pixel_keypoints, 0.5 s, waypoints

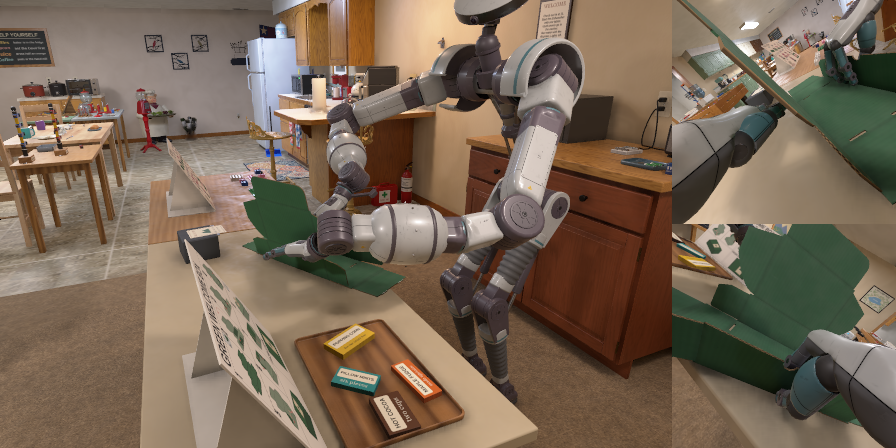R -35 69 1442, -11 97 23, -74 8 -66, 0, tips 21 44 151, 34 59 153, 6 64 153. L -94 159 1185, -10 87 49, 72 40 -56, 34, tips 72 -128 92, 37 -177 120, 7 -190 126. Base. Camera 586, -2 -94 -35

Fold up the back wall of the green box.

R486483493490533502485536503t504526491i495486493m501491496 L484574451487640449473624450t500500500i500499500 B500500500
